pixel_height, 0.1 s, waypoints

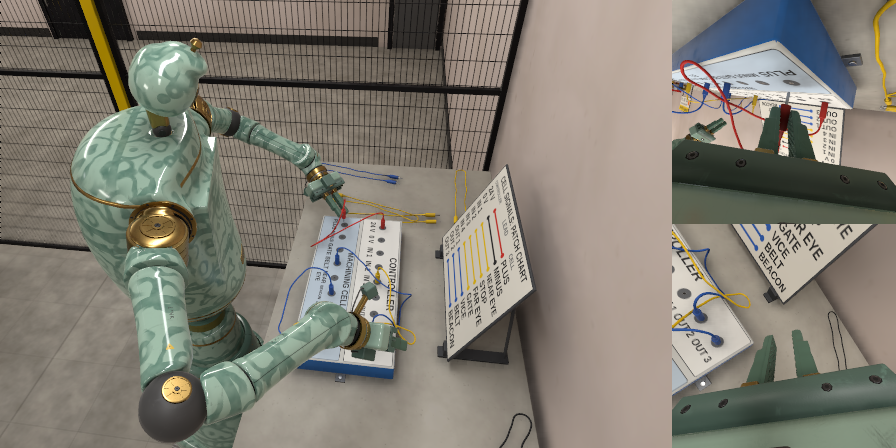R 103 837 558, 66 71 26, 73 -50 -47, 22. L -5 927 1091, 53 47 -71, 80 0 60, 12. Base. Camera 1024, -2 67 74, 100 2 0

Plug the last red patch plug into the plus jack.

R395343187 L342213088500500500488 B500500500
